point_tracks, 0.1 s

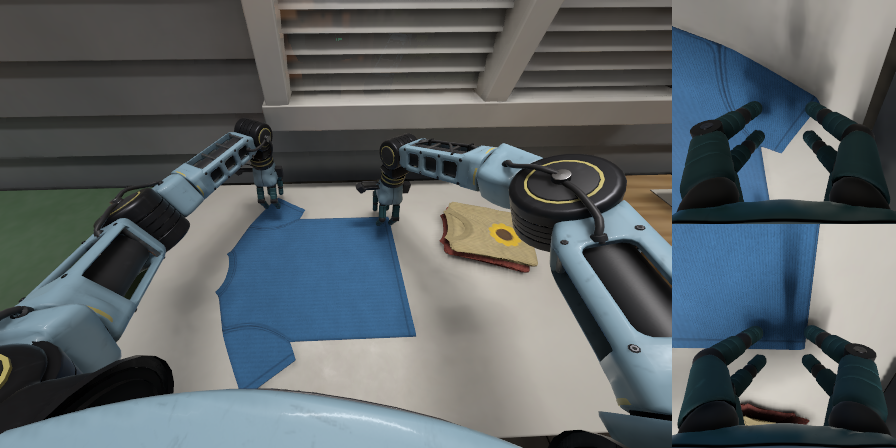R 143 -30 684, 0 61 79, -6 -79 61, 42, tips 19 -29 131, 19 29 131, -19 29 131, -19 -29 131. L -201 -84 723, 0 61 79, 0 -79 61, 44, tips 19 30 131, 19 -31 131, -19 -31 131, -19 31 131. Base. Head 8 52. Camera 578, 0 -61 -79
0: (389.6, 183.7, 0.589)
1: (384.0, 221.2, 0.665)
2: (380.1, 205.7, 0.703)
3: (0.019, -0.029, 0.131)
4: (0.019, 0.029, 0.131)
5: (-0.019, 0.029, 0.131)
6: (-0.019, -0.029, 0.131)
10: (263.3, 166.8, 0.628)
11: (274.4, 190.0, 0.743)
12: (270.9, 204.3, 0.703)
13: (0.019, 0.030, 0.131)
14: (0.019, -0.031, 0.131)
15: (-0.019, -0.031, 0.131)
16: (-0.019, 0.031, 0.131)
base: (0.000, 0.000, 0.000)
head: (0.139, 0.908)

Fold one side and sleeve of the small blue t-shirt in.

0: (389.6, 185.0, 0.594)
1: (383.8, 222.2, 0.670)
2: (380.5, 206.9, 0.708)
10: (264.2, 167.9, 0.635)
11: (274.7, 190.8, 0.749)
12: (272.1, 205.0, 0.710)
14: (0.019, -0.031, 0.132)
15: (-0.019, -0.031, 0.132)
16: (-0.019, 0.031, 0.132)
